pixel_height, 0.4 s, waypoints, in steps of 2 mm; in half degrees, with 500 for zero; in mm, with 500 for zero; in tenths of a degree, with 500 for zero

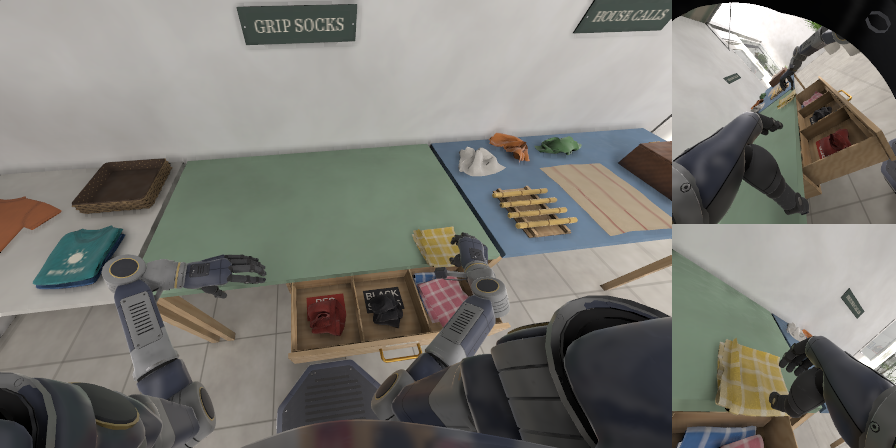R 384 629 379, 10 88 47, 24 -48 84, 41, tips 15 19 124, 21 74 125, 4 75 125, -12 75 121, -28 77 109. L -248 574 235, 41 91 11, -88 42 -22, 96, tips 15 18 120, 21 -108 123, 4 -112 122, -12 -113 118, -28 -110 98. Base. Camera 1491, 0 79 61, 100 0 0

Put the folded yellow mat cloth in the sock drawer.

R454254429515474496500t500500500i500500500m500500500r500500500l500500500 L242286459t500500500i500496497m500500500r500500500l500500500 B500500500
